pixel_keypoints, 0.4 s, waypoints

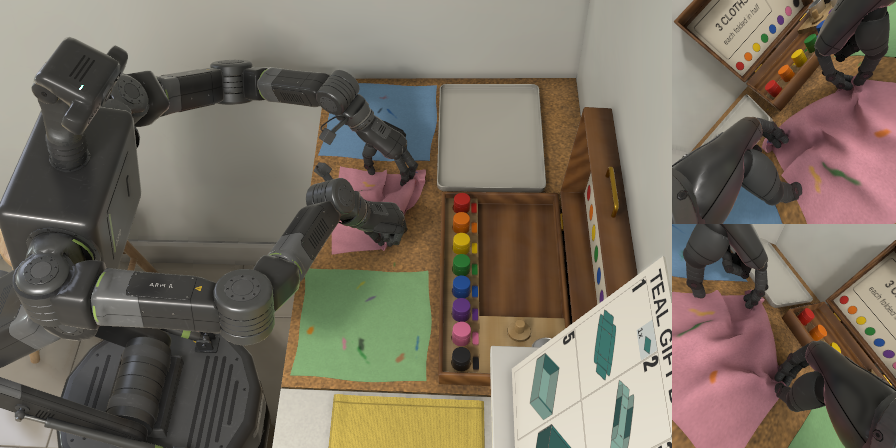R 98 33 1811, 8 64 77, 93 -33 17, 0, tips 16 42 123, 23 57 124, 6 56 124, -10 43 56, -22 42 51. L 113 -108 1916, 11 64 76, -91 -25 34, 62, tips 15 -8 124, 24 -85 126, 7 -85 126, -10 -40 66, -22 -39 59. Base. Camera 1433, -8 -64 -77

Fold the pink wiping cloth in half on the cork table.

R544465500t500504499i499497499m500497499r500500500l500500500 L548366502534419502570433501t500500500i500500500m500500500r500500500l500500500 B500500500
